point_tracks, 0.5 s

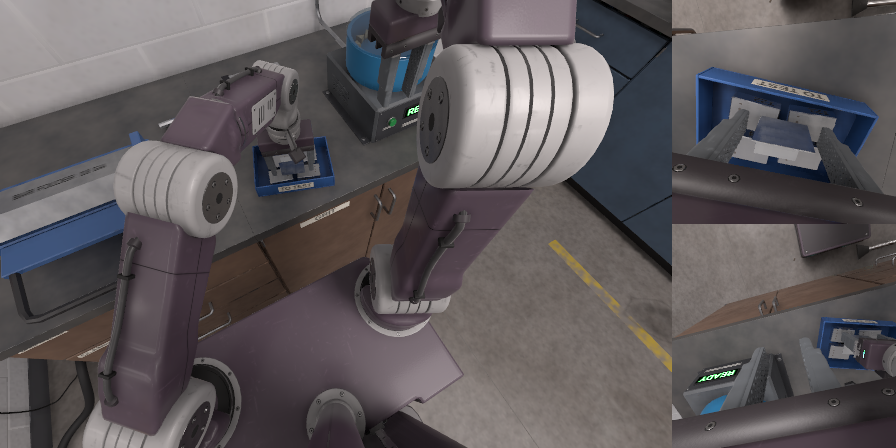R 102 -223 483, 0 37 93, -89 42 -17, 38. L -109 -142 712, -3 31 95, -98 16 -9, 80. Camera 624, 0 -46 -89
0: (414.0, 17.5, 0.371)
1: (409.9, 85.4, 0.488)
2: (380.6, 97.0, 0.478)
10: (285.0, 137.3, 0.598)
11: (271.1, 168.7, 0.708)
12: (311.3, 163.0, 0.717)

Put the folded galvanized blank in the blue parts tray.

0: (413.9, 17.5, 0.371)
1: (409.9, 85.4, 0.488)
2: (380.6, 97.0, 0.478)
10: (281.8, 123.2, 0.555)
11: (267.6, 159.1, 0.665)
12: (310.3, 153.1, 0.674)
